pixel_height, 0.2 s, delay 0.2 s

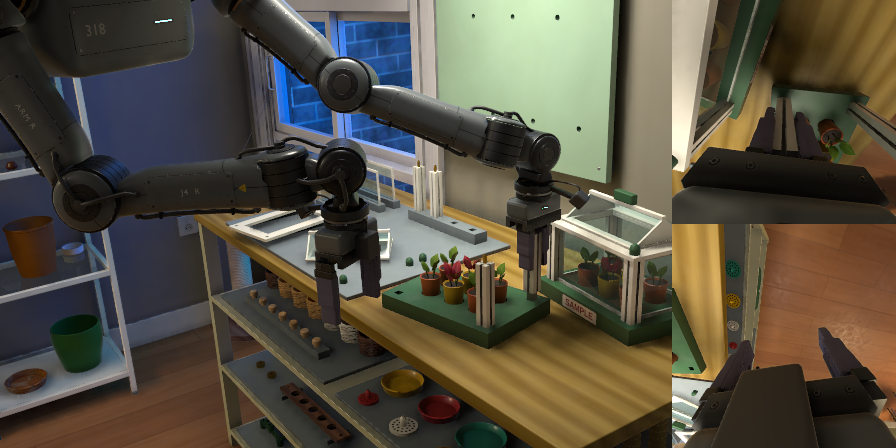R -11 467 1008, 0 100 0, -59 0 -81, 94. L 326 531 1276, 0 100 0, -81 0 -59, 27. Base. Camera 643, -2 32 95, 100 7 0

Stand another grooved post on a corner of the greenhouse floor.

R350301176 L531263105500500500474 B500500500
